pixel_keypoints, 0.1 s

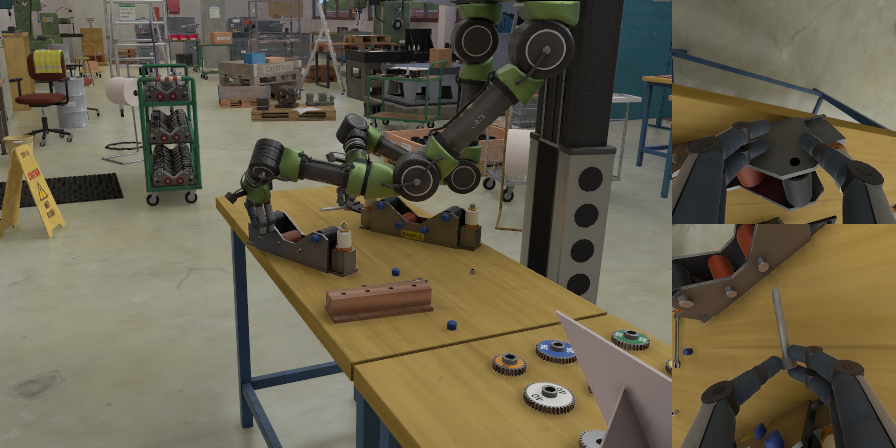R 32 -56 1827, -19 97 -13, -39 4 92, 5, tips 0 -11 144, 12 12 146, -12 11 146. L -196 9 1702, 0 85 53, -54 -44 72, 32, tips 0 25 145, 12 -24 146, -12 -24 147. Base. Camera 595, 0 -95 -30

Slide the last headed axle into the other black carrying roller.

R518406500511468502510469498t500511495i500487494m500492497 L422442504420495506431511502t500500500i500500500m500500500 B500500500
